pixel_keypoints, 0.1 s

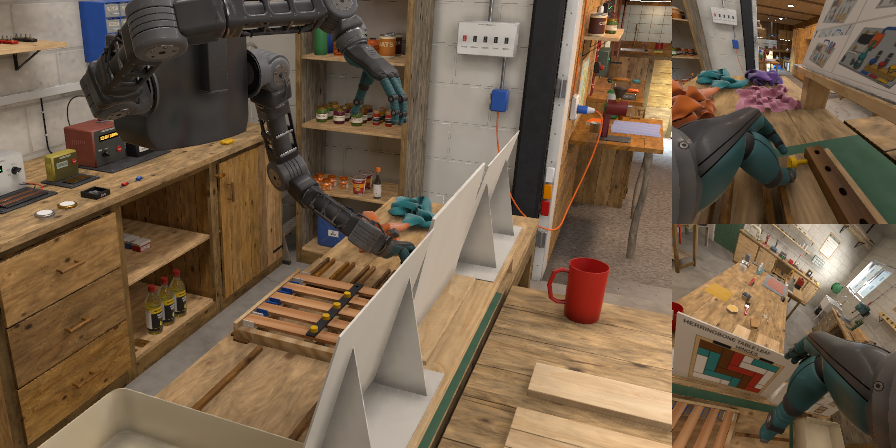R 86 -224 1374, -2 93 35, 77 24 -59, 96, tips 15 -12 123, 21 106 124, 4 106 125, -13 107 122. L 244 141 1959, 58 81 10, -40 39 -83, 13, tips 15 -27 124, 15 -67 125, 6 -43 74, -10 -40 66. Base. Camera 866, 2 -93 -35

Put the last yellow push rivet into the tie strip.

R543244500 L561526500584579502586574498t500499500i500500500m500500500r500500500 B500500500
